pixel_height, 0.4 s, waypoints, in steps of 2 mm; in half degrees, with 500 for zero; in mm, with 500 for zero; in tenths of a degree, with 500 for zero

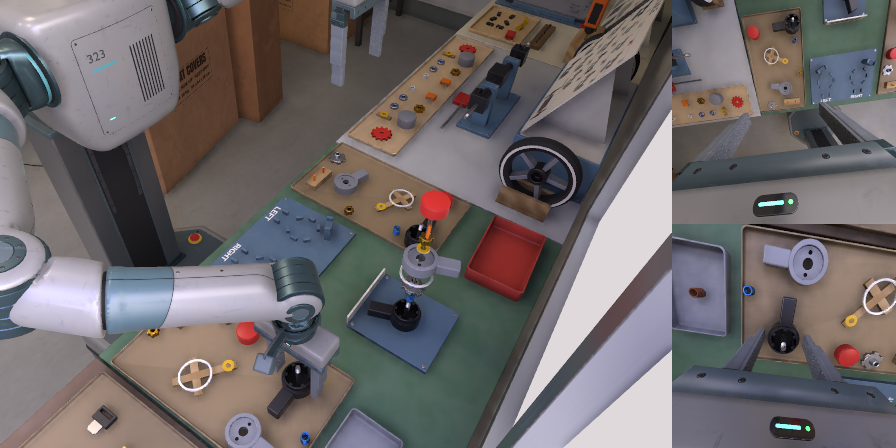R -33 809 382, 0 100 0, -83 0 56, 71. L 63 508 890, 0 100 0, -55 0 -83, 128. Base. Camera 1642, 3 74 67, 100 -4 0

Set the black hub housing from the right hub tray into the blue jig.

R297376415499500500500 L356062567 B500500500
